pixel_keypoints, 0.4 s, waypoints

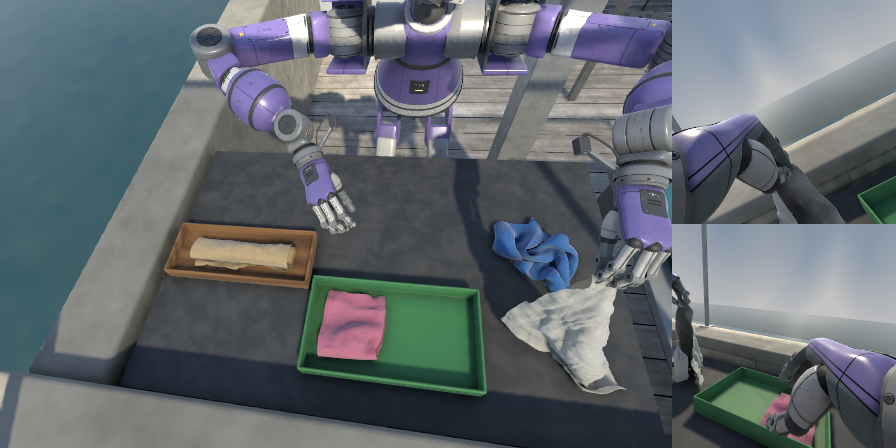R 29 -18 757, 60 67 44, -10 61 -79, 46, tips 15 16 124, 22 77 125, 4 77 125, -12 78 122. L 405 77 540, -14 84 52, 15 -50 85, 0, tips 14 -46 122, 20 -54 125, 4 -55 124, -13 -52 122. Base. Camera 1647, -11 -52 -85

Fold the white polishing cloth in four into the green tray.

R474426503513470499510499491t500499500i500502500m500501500r500501500 L826419437763529430772539426t503483492i499514494m500505498r500501500 B500500500
